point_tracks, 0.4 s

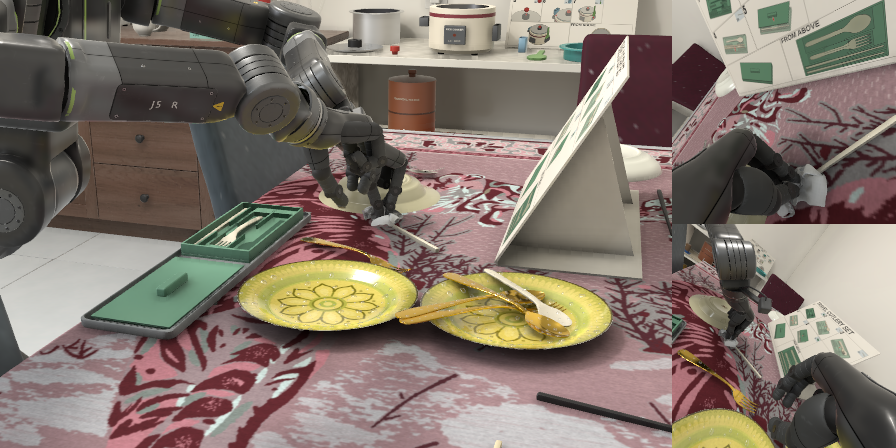R 16 -42 1090, 23 81 55, 60 -56 58, 18, tips 15 31 124, 24 64 125, 7 63 125, -10 41 66, -21 39 59. L 74 -22 1403, 2 95 32, -90 15 -41, 0, tips 19 -41 125, 26 -51 126, 5 -43 123, -10 -43 56, -22 -42 51. Base. Camera 1197, -1 -95 -32
0: (325.0, 102.0, 1.025)
1: (339.0, 197.1, 1.079)
2: (357.2, 180.5, 1.101)
3: (0.015, 0.031, 0.124)
4: (0.024, 0.064, 0.125)
5: (0.007, 0.063, 0.125)
6: (-0.010, 0.041, 0.066)
7: (-0.021, 0.039, 0.059)
10: (382.1, 134.3, 1.365)
11: (376.4, 210.2, 1.399)
12: (387.6, 208.3, 1.407)
13: (0.019, -0.041, 0.125)
14: (0.026, -0.051, 0.126)
15: (0.005, -0.043, 0.123)
16: (-0.010, -0.043, 0.056)
17: (-0.022, -0.042, 0.051)
base: (0.000, 0.000, 0.000)

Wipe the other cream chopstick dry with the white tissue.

0: (325.2, 102.0, 1.025)
1: (339.1, 197.1, 1.080)
2: (357.4, 180.4, 1.101)
3: (0.015, 0.030, 0.124)
6: (-0.010, 0.040, 0.065)
10: (381.8, 135.0, 1.366)
11: (375.8, 210.8, 1.400)
12: (387.0, 209.0, 1.408)
13: (0.017, -0.060, 0.117)
14: (0.021, -0.039, 0.121)
15: (0.005, -0.039, 0.121)
17: (-0.021, -0.041, 0.051)
